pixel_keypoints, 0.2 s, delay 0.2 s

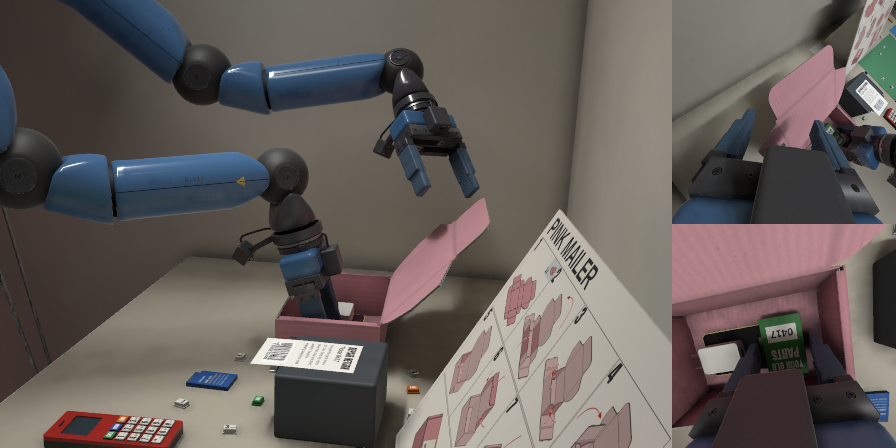R -12 147 1090, 28 94 19, -14 23 -96, 69. L 163 -56 1172, 27 84 -46, -86 -1 -51, 80. Base. Camera 1233, 3 -97 -24

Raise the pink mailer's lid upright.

R466489490 L583347500581440500634443500 B500500500
